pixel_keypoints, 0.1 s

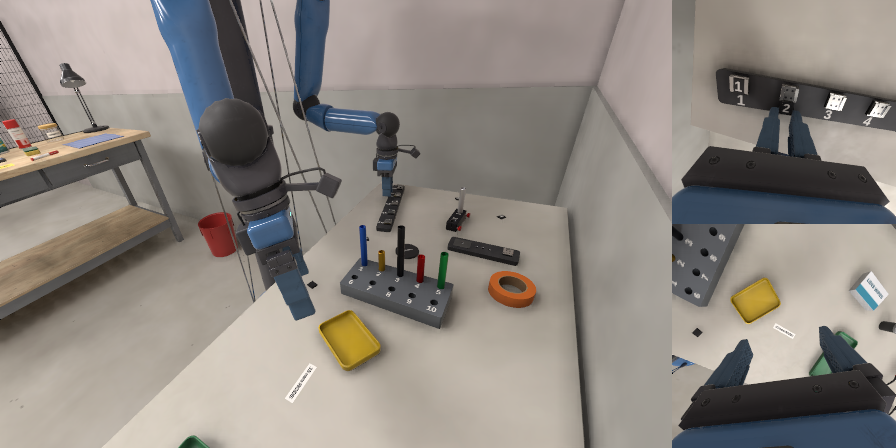R -52 90 433, 30 88 38, 17 34 -92, 94. L 178 -114 1034, 9 85 52, -32 52 -79, 17. Base. Camera 486, -9 -85 -52

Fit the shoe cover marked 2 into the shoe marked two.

R432481500 L551400499550452506551448493 B500500500
